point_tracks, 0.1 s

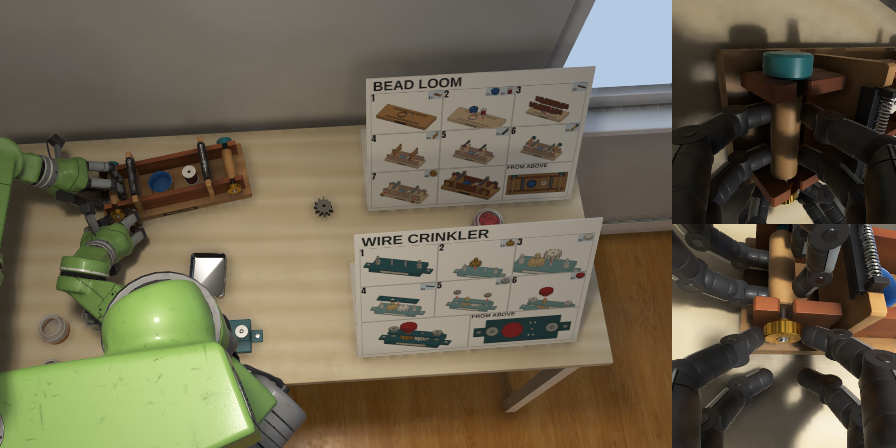R -428 1 1543, 0 -35 94, 95 -29 -10, 25, tips 18 -20 147, 18 20 147, -18 17 147, -18 -17 147. L -450 -68 1560, 56 17 81, 79 -39 -47, 16, tips 18 17 145, 18 -15 145, -18 -15 145, -18 16 145. Base. Camera 1469, 0 -37 -93
0: (103.7, 246.4, 1.431)
1: (110.1, 226.8, 1.546)
2: (130.7, 220.4, 1.541)
3: (0.018, -0.020, 0.147)
4: (0.018, 0.020, 0.147)
5: (-0.018, 0.017, 0.147)
6: (-0.018, -0.017, 0.147)
10: (61.3, 176.1, 1.463)
11: (117.7, 185.7, 1.551)
12: (106.1, 193.0, 1.568)
13: (0.018, 0.017, 0.145)
14: (0.018, -0.015, 0.145)
15: (-0.018, -0.015, 0.145)
16: (-0.018, 0.016, 0.145)
base: (0.000, 0.000, 0.000)

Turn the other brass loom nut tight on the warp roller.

0: (103.9, 246.3, 1.432)
1: (114.2, 225.5, 1.546)
2: (126.8, 221.6, 1.543)
3: (0.018, -0.004, 0.140)
4: (0.018, -0.004, 0.136)
5: (-0.018, -0.005, 0.136)
6: (-0.018, 0.005, 0.136)
10: (62.1, 177.2, 1.466)
11: (115.8, 188.5, 1.558)
12: (109.1, 192.7, 1.568)
13: (0.018, -0.003, 0.136)
14: (0.018, 0.012, 0.132)
15: (-0.018, 0.012, 0.132)
16: (-0.018, -0.015, 0.129)
